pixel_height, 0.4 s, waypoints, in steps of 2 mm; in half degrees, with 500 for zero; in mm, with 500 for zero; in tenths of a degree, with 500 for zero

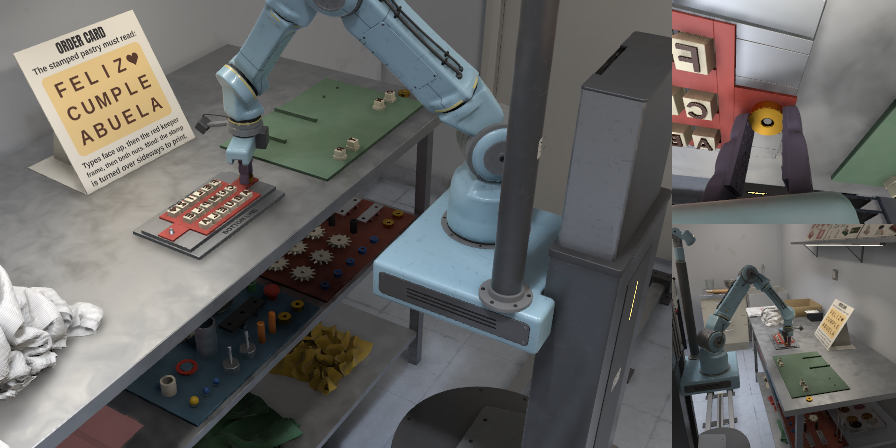R -186 851 1506, -2 100 0, 13 0 99, 25. Base. Camera 1739, -1 55 84, 100 1 0

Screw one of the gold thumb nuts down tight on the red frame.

R247170444500500500515
